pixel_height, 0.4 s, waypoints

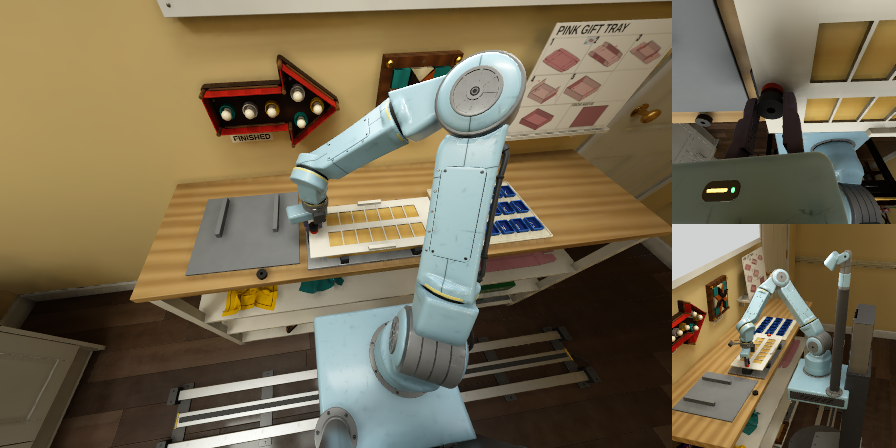R -54 535 397, 0 100 0, 95 0 31, 27. Base. Camera 614, 0 80 60, 100 0 0

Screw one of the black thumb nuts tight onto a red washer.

R316227078501600499473 B500500500
